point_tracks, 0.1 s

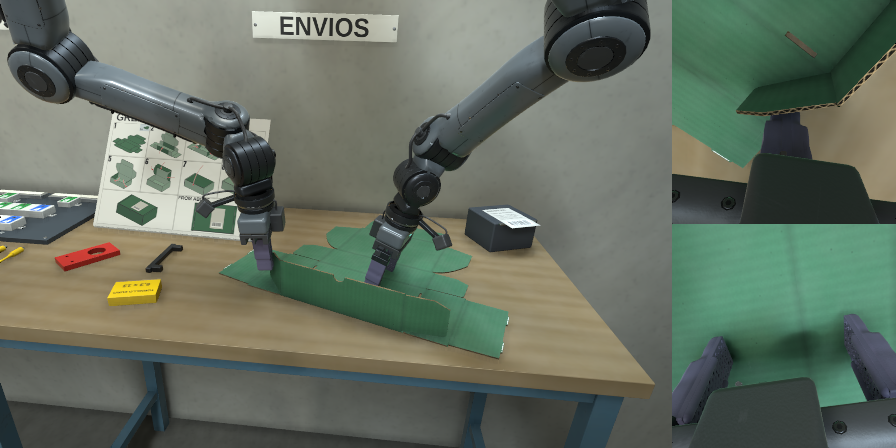R 88 101 852, -26 84 47, 43 -33 84, 94. L -135 74 810, 4 85 52, -3 52 -85, 0. Base. Camera 435, 3 -92 -38
0: (398.9, 223.1, 0.795)
1: (368.6, 286.8, 0.804)
2: (388.5, 262.1, 0.899)
10: (255.4, 206.6, 0.748)
11: (263.2, 264.9, 0.802)
12: (265.1, 258.7, 0.819)
base: (0.000, 0.000, 0.000)

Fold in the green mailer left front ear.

0: (398.6, 227.7, 0.798)
1: (368.3, 291.1, 0.807)
2: (388.1, 265.8, 0.902)
10: (271.3, 203.9, 0.760)
11: (278.8, 261.5, 0.814)
12: (278.6, 255.5, 0.831)
